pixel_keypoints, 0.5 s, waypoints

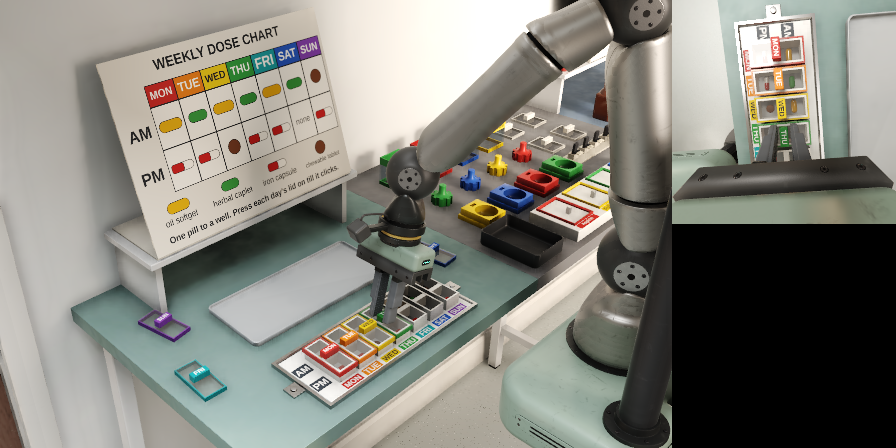R 72 134 1195, -17 92 34, -70 -36 62, 17. Base. Camera 1616, -1 -86 -51

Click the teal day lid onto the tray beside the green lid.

R515502459514623461492603467 B500500500
